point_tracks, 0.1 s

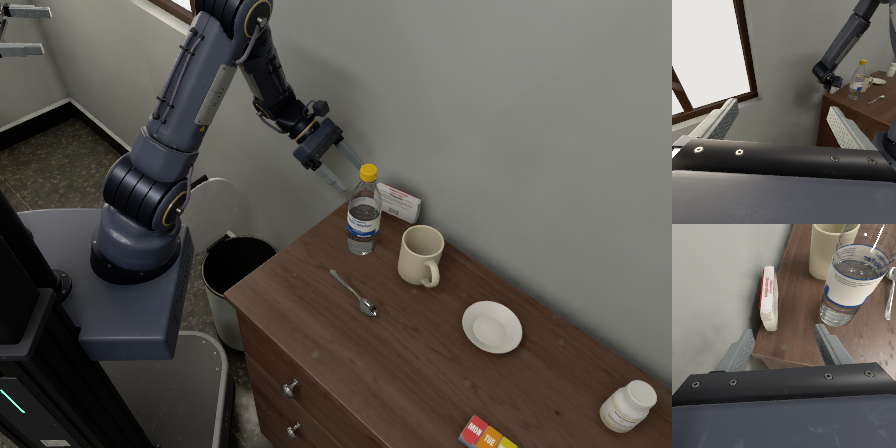R 29 -105 1129, 70 69 19, -47 65 -60, 74. L -594 -389 1053, 97 -6 22, 18 81 -55, 110. Camera 1655, 3 -66 -75
0: (309.0, 133.8, 1.106)
1: (358.4, 161.4, 1.157)
2: (338.3, 187.2, 1.100)
10: (-28.2, 28.1, 1.027)
11: (34.6, 49.7, 1.017)
12: (43.4, 10.2, 1.089)

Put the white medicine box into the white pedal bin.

0: (319.6, 141.3, 1.112)
1: (368.2, 168.4, 1.163)
2: (348.8, 194.4, 1.107)
10: (-28.3, 28.1, 1.027)
11: (34.5, 49.7, 1.017)
12: (43.3, 10.2, 1.089)
